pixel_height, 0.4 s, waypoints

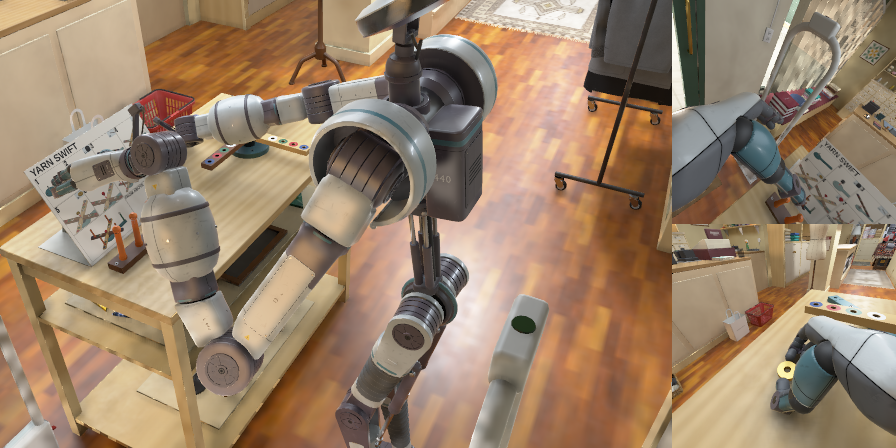R -551 1182 1941, -53 84 14, 21 -3 98, 21, tips 25 29 133, 25 86 135, 8 54 93. L -533 800 1226, -40 57 72, 84 -10 54, 119, tips 21 14 152, 30 -130 154, 6 -130 154. Base. Camera 1182, 1 61 80, 100 -1 0

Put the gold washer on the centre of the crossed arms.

R170152000500500500481t500507499i502490498m500500498 L089172383t500500500i500500500m500500500 B500500500
